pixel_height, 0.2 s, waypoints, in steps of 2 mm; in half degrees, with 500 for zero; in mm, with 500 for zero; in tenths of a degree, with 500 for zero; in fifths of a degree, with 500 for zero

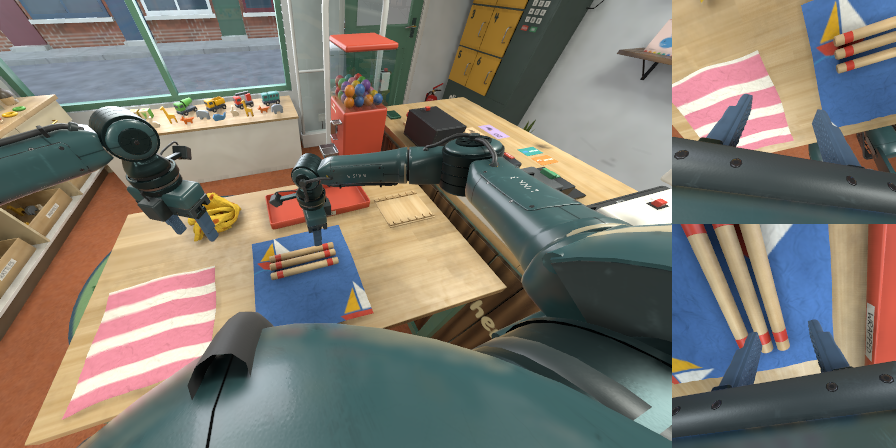R -59 491 405, 0 100 1, -29 -1 96, 53. L -293 357 302, 0 100 0, 97 0 -24, 68. Base. Head -20 48. Camera 1360, 0 74 67, 100 0 0

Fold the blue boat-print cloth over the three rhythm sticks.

R324223435500502499491 L228230472500547499482 B500500501
